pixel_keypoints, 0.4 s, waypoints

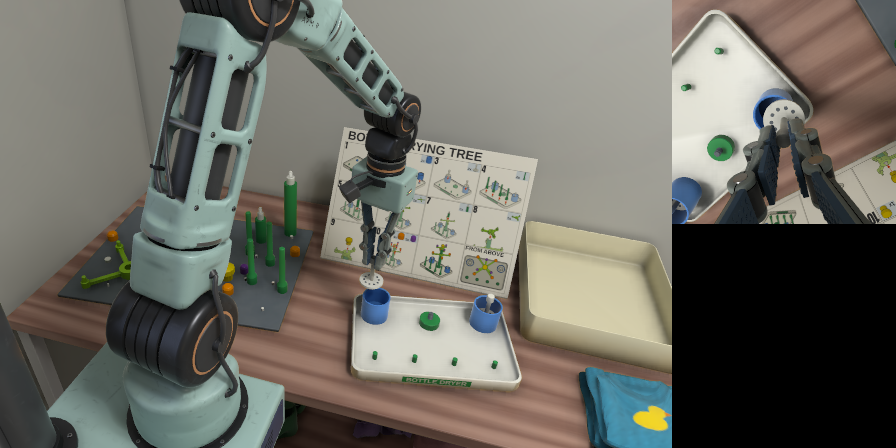R 71 58 954, -6 83 56, -85 -34 41, 12. Base. Camera 747, 5 -82 -57

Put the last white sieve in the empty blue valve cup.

R551473500549558503539552498 B500500500
